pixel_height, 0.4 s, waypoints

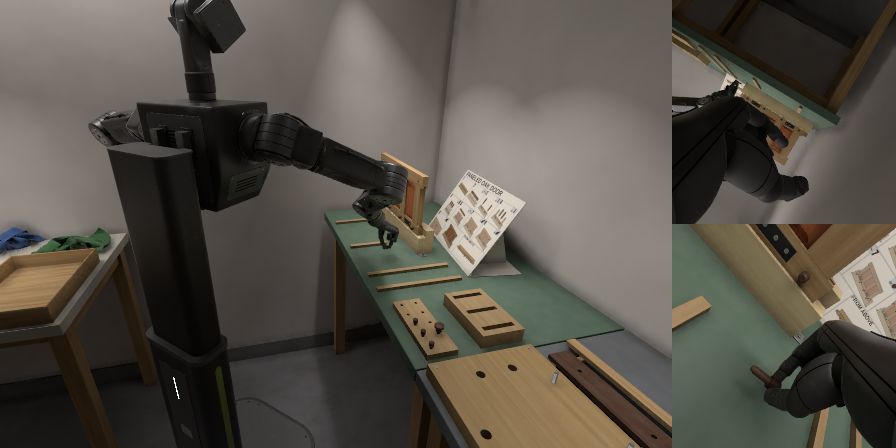R 192 589 1168, 2 100 -6, 95 0 31, 3, tips 13 27 105, 14 48 106, 5 38 52, -9 36 47, -18 35 43. L -518 483 1394, 54 1 84, -76 -42 49, 22, tips 12 -16 105, 12 -63 105, 6 -36 62, -8 -33 56, -18 -33 50. Base. Camera 640, 0 39 92, 100 0 0

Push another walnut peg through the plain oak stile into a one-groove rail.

R387245049500500500497t501513496i501488495m500500500r500500500l500500500 L211198157500500500501i500500500m500500500r500500500l500500500 B500500500
